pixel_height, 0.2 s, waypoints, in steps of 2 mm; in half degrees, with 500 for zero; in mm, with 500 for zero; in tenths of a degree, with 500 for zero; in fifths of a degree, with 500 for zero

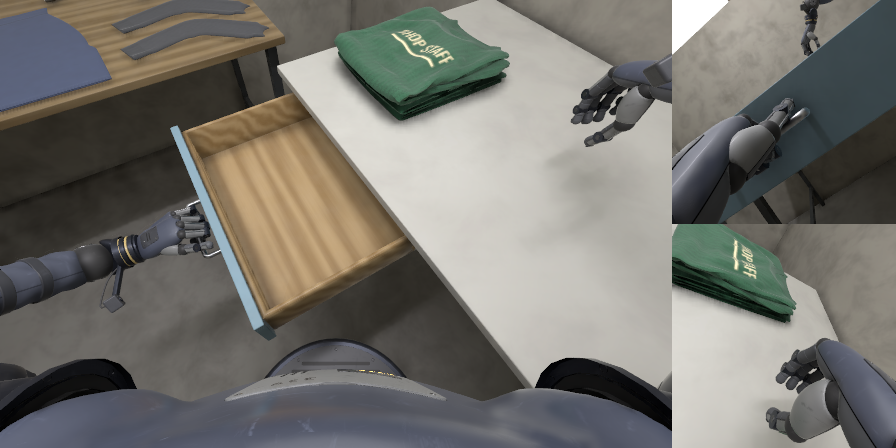R 400 324 363, 0 100 9, 1 -9 100, 30, tips 15 25 124, 21 69 125, 4 70 125, -12 70 121, -28 72 109. L -273 576 291, 68 67 31, -61 74 -28, 0, tips 64 -96 79, 22 -51 73, 5 -52 66, -12 -49 67, -30 -56 81. Base. Head 0 60. Camera 1251, 0 87 50, 100 0 0

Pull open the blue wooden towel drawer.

R586126464501499500500t500500500l500500500 L207240338501499498500t500500500i500501498m500499499r500500499l500501499 B500500500 E498498
